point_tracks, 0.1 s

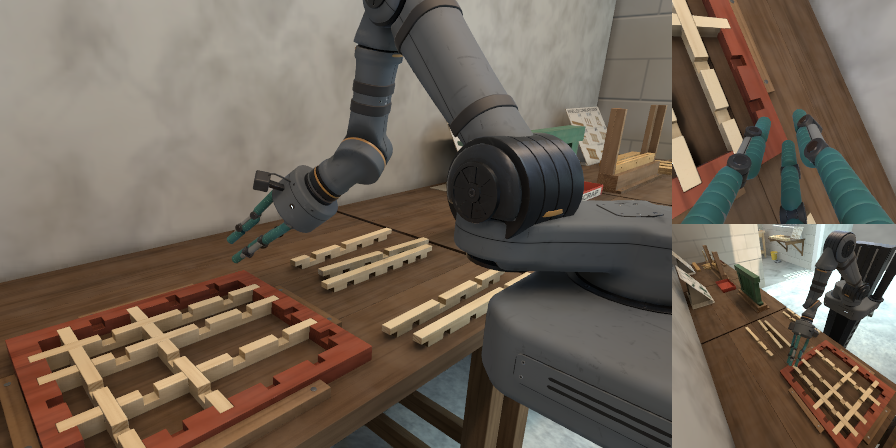R -174 44 839, -73 51 45, -58 -82 -2, 31. Base. Camera 397, 1 -95 -31
0: (284.9, 212.9, 0.785)
1: (248.7, 257.9, 0.840)
2: (232.6, 235.3, 0.839)
base: (0.000, 0.000, 0.000)

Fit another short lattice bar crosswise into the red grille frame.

0: (293.9, 210.9, 0.797)
1: (266.1, 251.4, 0.872)
2: (253.8, 228.4, 0.879)
